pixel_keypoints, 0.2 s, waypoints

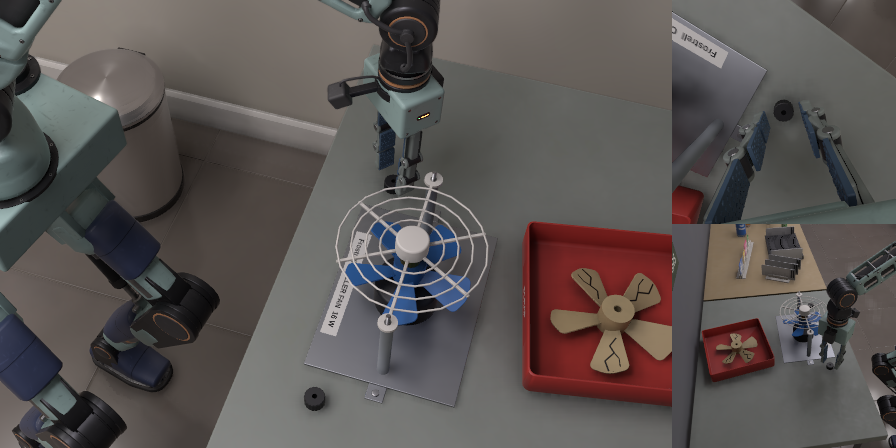R 81 -76 1249, -1 57 82, -49 -72 50, 40. Base. Camera 1018, 0 -58 -82

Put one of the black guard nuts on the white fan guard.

R562338510568447509547403509 B501500500
